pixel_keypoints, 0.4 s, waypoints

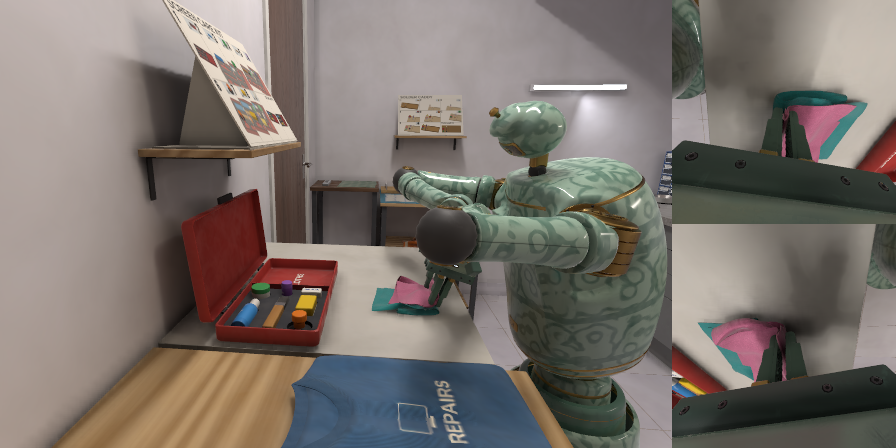R 252 162 1001, -32 95 2, 95 32 -6, 6. L 240 183 909, -30 90 31, -95 -32 1, 6. Base. Camera 427, 1 -97 -24

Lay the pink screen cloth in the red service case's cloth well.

R607525500589587499596590500 L617546500594609500602612500 B500500500
